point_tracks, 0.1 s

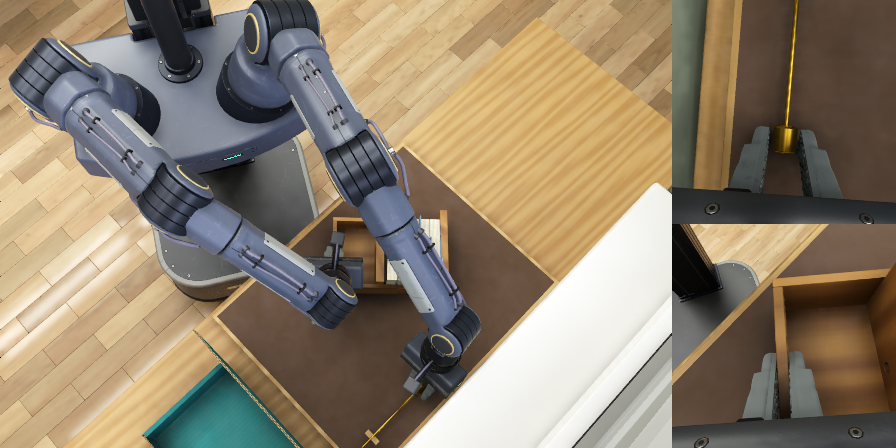R -4 58 1383, 2 -34 94, 100 2 -1, 8. L 159 309 1310, -16 61 78, -69 -63 35, 23. Base. Camera 1369, 0 -33 -94
0: (331.9, 277.1, 1.270)
1: (326.2, 251.8, 1.383)
2: (340.2, 252.1, 1.383)
10: (436.3, 357.3, 1.217)
11: (410.8, 378.1, 1.318)
12: (427.7, 394.4, 1.303)
base: (0.000, 0.000, 0.000)

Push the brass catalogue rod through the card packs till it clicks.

0: (332.4, 276.8, 1.269)
1: (328.1, 251.5, 1.382)
2: (338.1, 251.6, 1.382)
10: (436.4, 357.1, 1.216)
11: (415.3, 382.3, 1.313)
12: (423.3, 389.9, 1.306)
